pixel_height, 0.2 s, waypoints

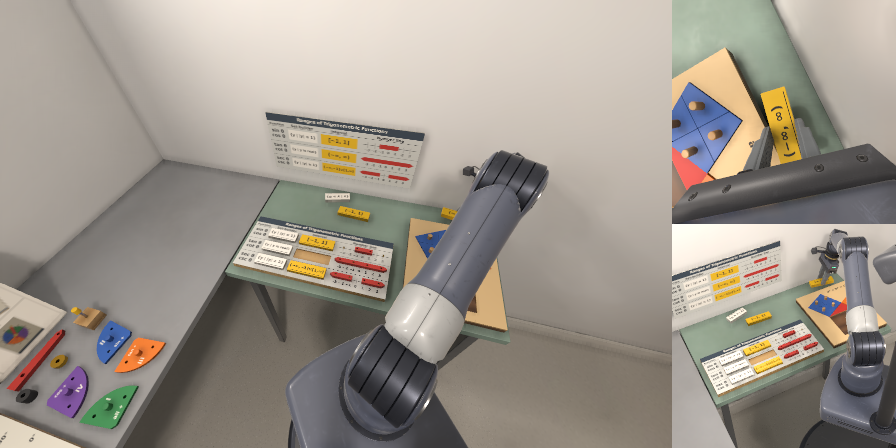R 423 666 612, -28 95 12, 42 1 91, 33. Base. Camera 719, 0 76 65, 100 0 0

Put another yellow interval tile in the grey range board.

R464204104500496500467 B500500500
